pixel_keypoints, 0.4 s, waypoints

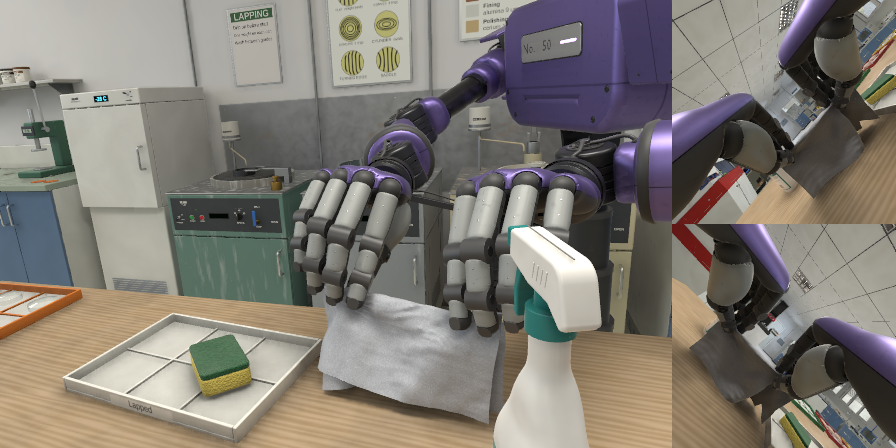R 20 89 629, -32 86 -40, -17 -47 -87, 0, tips 26 70 218, 37 91 221, 7 86 219, -22 88 213, -48 92 191. L 159 102 539, -35 85 -39, 65 52 56, 0, tips 26 -72 217, 37 -94 220, 7 -89 219, -22 -88 213, -49 -92 191. Camera 373, -7 -96 -26

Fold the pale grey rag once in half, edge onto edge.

R540484501t505540483i497476490m501491495r500501500 L661497503t504463484i498523491m501510495r500500500
